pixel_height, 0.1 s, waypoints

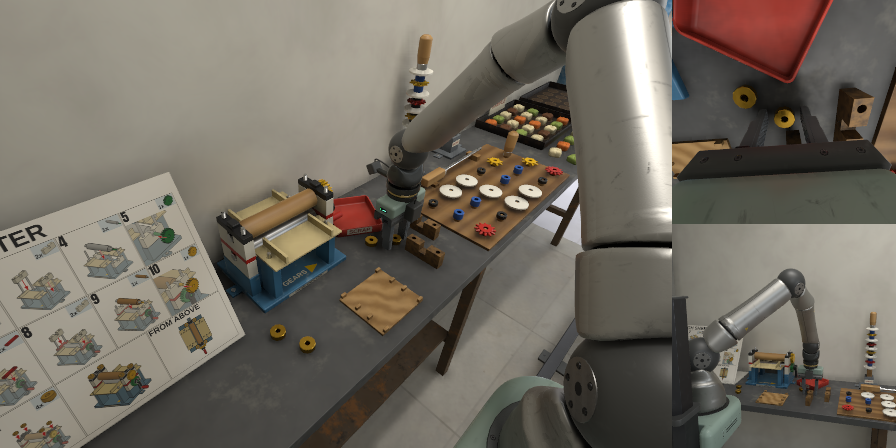R 146 555 654, 0 100 0, 72 0 70, 44. Base. Camera 569, 1 62 78, 100 -2 0

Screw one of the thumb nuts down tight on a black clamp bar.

R394237014500500500471 B500500500
